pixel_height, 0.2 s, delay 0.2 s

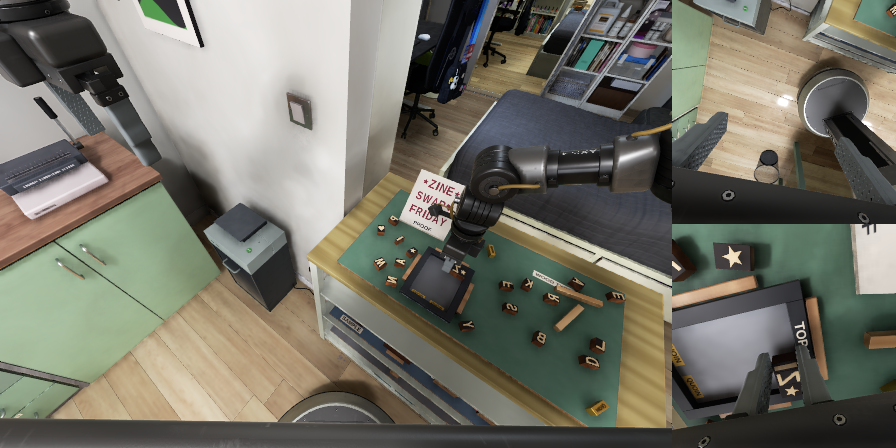R 295 592 361, 4 100 -3, 61 0 79, 25. L -266 180 286, 0 100 0, 85 0 -53, 110. Camera 629, 0 77 64, 100 0 0

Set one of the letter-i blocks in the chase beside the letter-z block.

R449262037500500500515 L117136449
